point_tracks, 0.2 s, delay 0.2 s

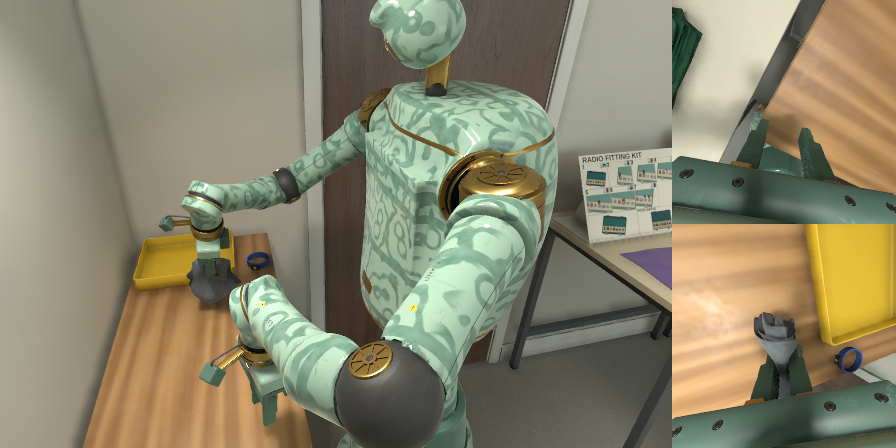R -296 102 1006, -15 71 69, -23 -70 67, 12. L -120 302 708, -6 88 47, -51 -43 75, 38. Base. Camera 696, 0 -88 -48
0: (206.6, 230.8, 0.923)
1: (209.6, 271.5, 0.995)
2: (209.1, 260.9, 1.017)
10: (261.1, 351.5, 0.652)
11: (256.1, 392.6, 0.730)
12: (269.5, 418.7, 0.686)
base: (0.000, 0.000, 0.000)

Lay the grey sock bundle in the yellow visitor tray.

0: (201.9, 209.8, 0.995)
1: (204.6, 245.6, 1.076)
2: (204.9, 237.5, 1.093)
10: (261.2, 351.5, 0.652)
11: (256.2, 392.7, 0.730)
12: (269.6, 418.8, 0.686)
